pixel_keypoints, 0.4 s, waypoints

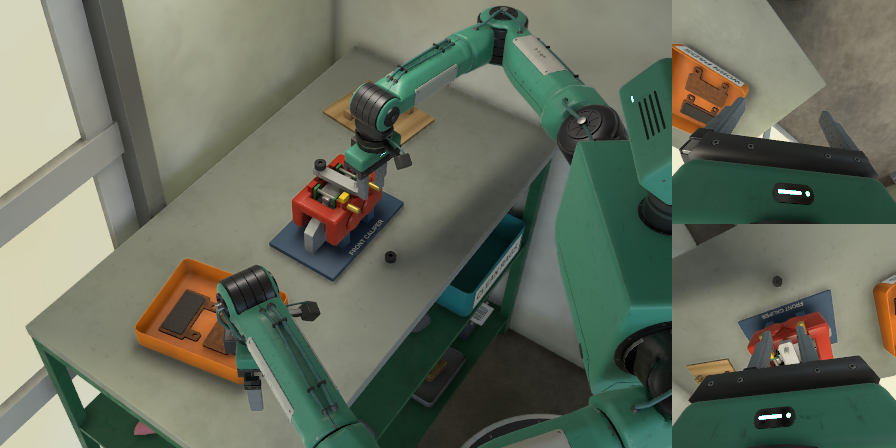R 70 -74 1716, 0 66 75, -71 53 -47, 36. L -128 242 1411, 0 67 74, 3 74 -67, 110. Base. Camera 1415, 0 -67 -74

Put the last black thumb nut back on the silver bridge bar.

R557475548561520546546545544 L416656500 B500500500
